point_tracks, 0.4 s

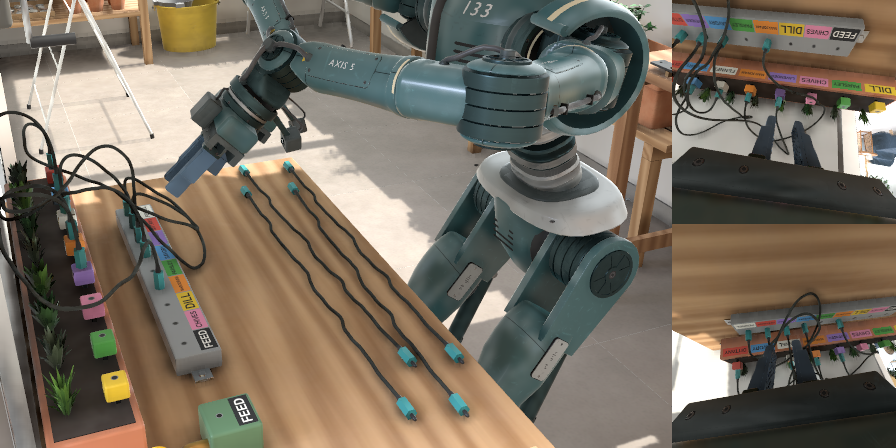R -199 -96 1383, -60 80 -2, 55 39 -74, 24. L -202 -55 1112, -69 69 20, 21 46 -87, 24. Base. Camera 688, 0 -89 -46
0: (254.5, 100.9, 1.385)
1: (202.9, 157.1, 1.399)
2: (215.2, 166.6, 1.367)
10: (239.4, 111.6, 1.089)
11: (176.6, 186.7, 1.093)
12: (174.8, 172.5, 1.131)
base: (0.000, 0.000, 0.000)

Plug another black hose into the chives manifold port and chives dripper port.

0: (251.9, 91.8, 1.380)
1: (206.1, 151.9, 1.405)
2: (221.6, 163.2, 1.378)
10: (248.6, 108.9, 1.072)
11: (194.3, 191.6, 1.082)
12: (196.9, 180.4, 1.123)
